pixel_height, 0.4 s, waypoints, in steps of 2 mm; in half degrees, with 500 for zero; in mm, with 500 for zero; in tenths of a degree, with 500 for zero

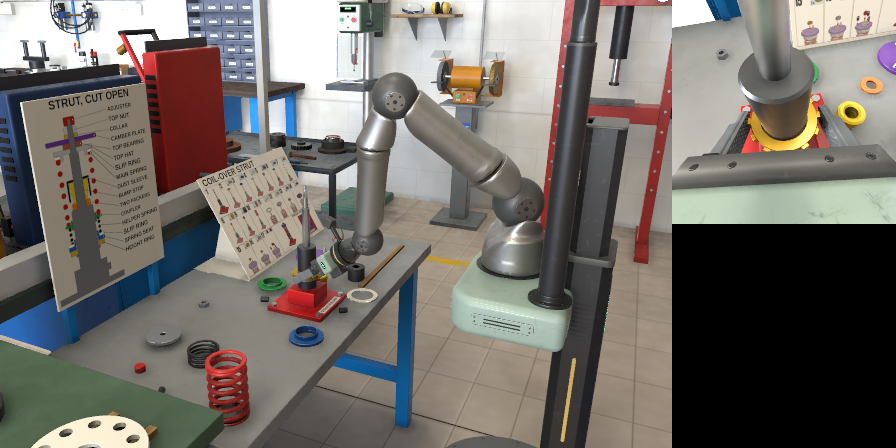R -80 670 1477, -69 58 43, 52 0 85, 81. Base. Camera 1483, 0 34 94, 100 1 0

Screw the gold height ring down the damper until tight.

R306272406500557500490 B500500500
